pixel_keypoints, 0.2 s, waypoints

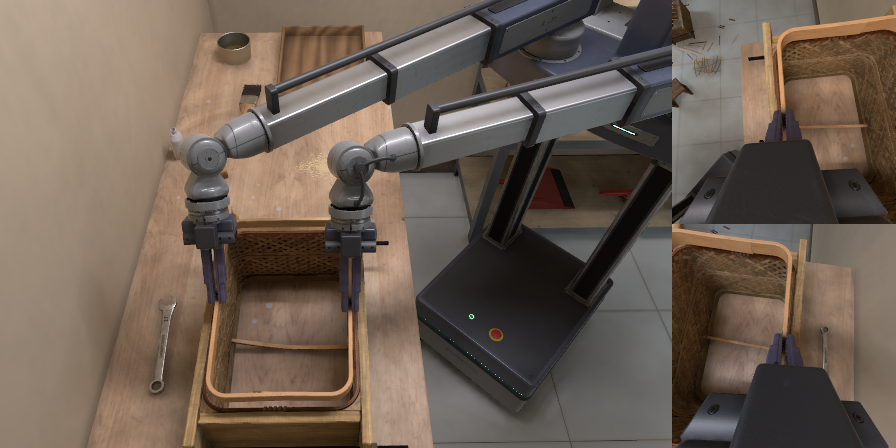R -201 120 877, 2 95 31, -100 3 -2, 5. L 24 133 867, 0 95 31, -100 0 1, 5. Camera 966, 0 -63 -78

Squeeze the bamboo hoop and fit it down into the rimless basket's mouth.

R374502502387602501375603502 L512515501506615501519615501
